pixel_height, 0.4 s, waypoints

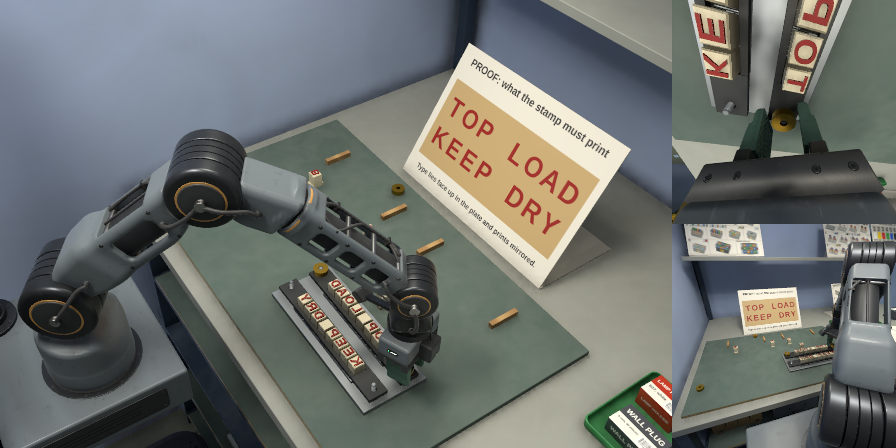R 108 1014 745, 0 100 1, 57 -1 82, 34. Base. Camera 1070, 0 69 73, 100 0 0

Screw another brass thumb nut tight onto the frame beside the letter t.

R405364056500500500478 B500500500
